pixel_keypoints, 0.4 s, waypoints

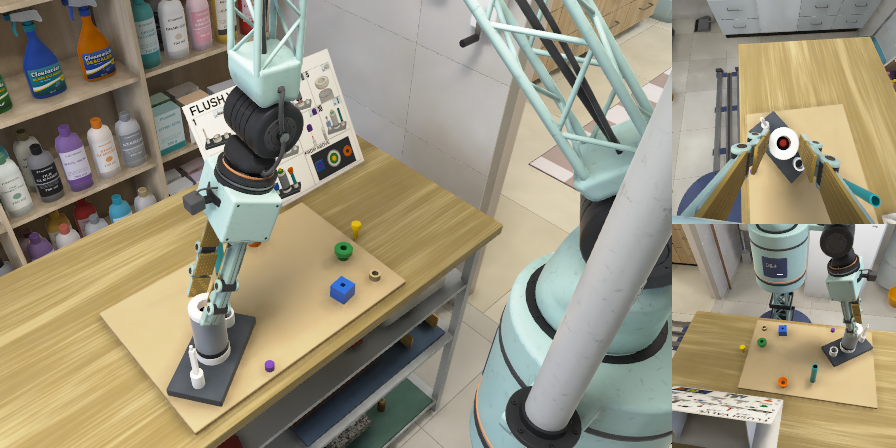R -216 123 1006, -34 80 50, -47 -60 65, 57. Camera 946, 3 -74 -67

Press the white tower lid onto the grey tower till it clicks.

R388523499380636495362580504
